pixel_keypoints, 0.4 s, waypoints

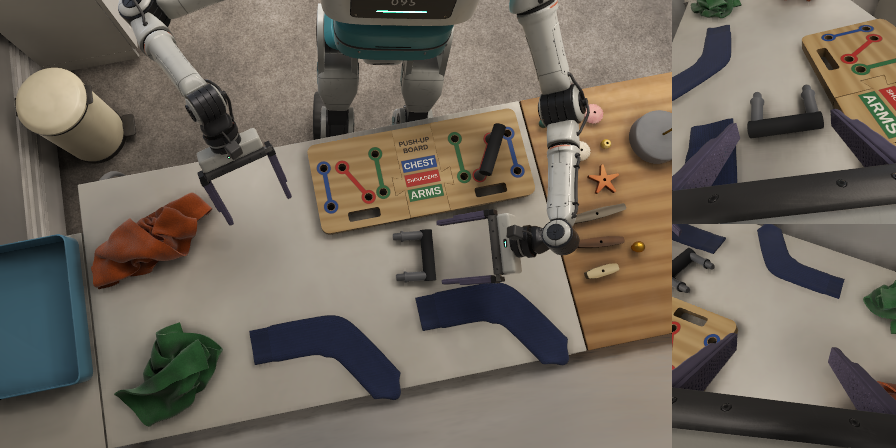R -172 -42 1144, 28 70 65, -90 42 -7, 128. L 258 66 1223, -79 15 60, -6 -98 17, 128. Base. Camera 1282, 0 -17 -99

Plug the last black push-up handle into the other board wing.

R400407500452449500391491500 L639535538590500536596590537 B500500500
